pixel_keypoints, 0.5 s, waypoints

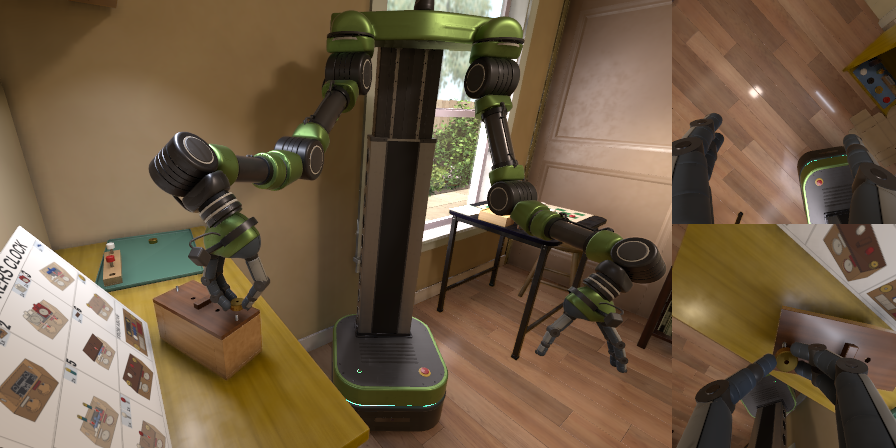R -167 129 540, -3 94 34, -97 -11 22, 16, tips 0 -17 145, 12 16 146, -12 18 147. L 532 288 694, -8 99 12, -97 -11 21, 126, tips 0 75 145, 12 -74 147, -12 -74 147. Base. Camera 1258, 3 -94 -34

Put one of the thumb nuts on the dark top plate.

R394524491406624495394620489t500510497i500492497m500492497 L750616500704685500779705500 B500500500
